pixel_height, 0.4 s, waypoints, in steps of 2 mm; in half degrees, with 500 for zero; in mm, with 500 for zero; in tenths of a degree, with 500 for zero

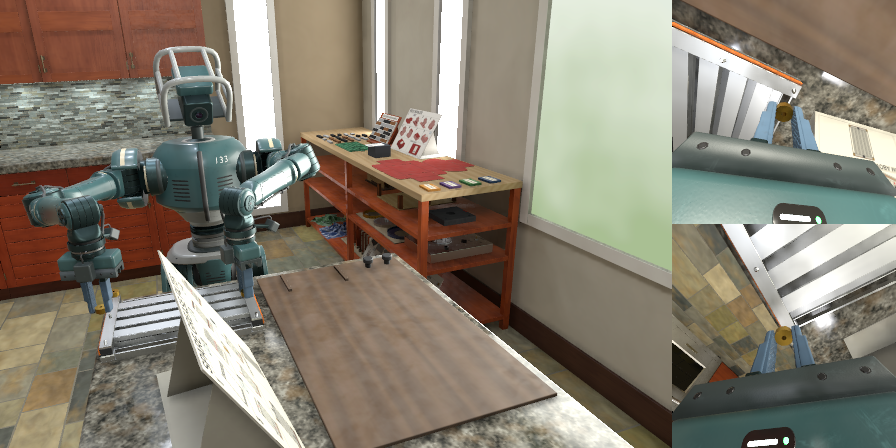R -517 496 942, 1 100 0, 100 -1 7, 22. L -222 506 1019, 0 100 0, 49 1 -87, 22. Base. Camera 1524, -1 33 94, 100 3 0

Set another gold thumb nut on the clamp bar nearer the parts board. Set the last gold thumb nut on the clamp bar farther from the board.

R096330499499500500478 L245303496499490500478
